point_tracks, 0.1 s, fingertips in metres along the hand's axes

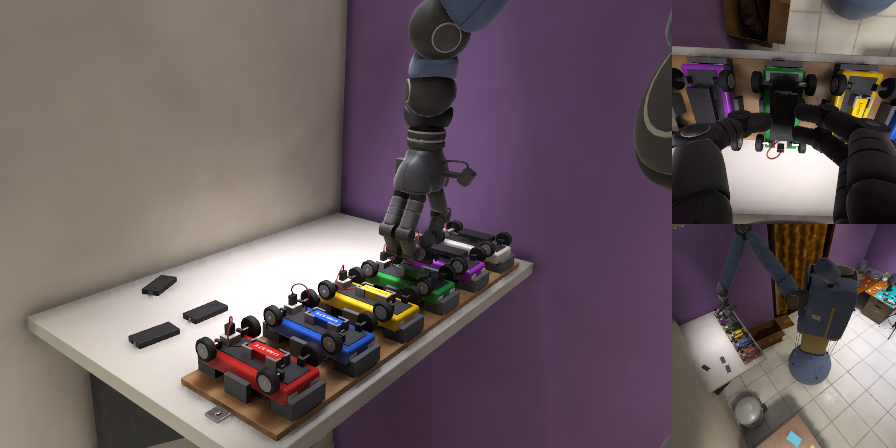R 136 47 960, -3 95 31, -64 22 -74, 24, tips 0 -26 159, 15 21 161, -15 21 160. Base. Camera 1231, 3 -95 -31
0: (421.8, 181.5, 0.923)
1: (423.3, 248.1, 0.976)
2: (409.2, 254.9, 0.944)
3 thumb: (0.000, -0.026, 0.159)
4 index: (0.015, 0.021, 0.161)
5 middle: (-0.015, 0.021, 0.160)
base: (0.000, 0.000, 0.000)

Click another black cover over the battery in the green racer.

0: (419.3, 190.8, 0.931)
1: (418.6, 257.5, 0.979)
2: (409.2, 262.3, 0.957)
3 thumb: (0.000, -0.019, 0.156)
4 index: (0.015, 0.016, 0.158)
5 middle: (-0.015, 0.017, 0.158)
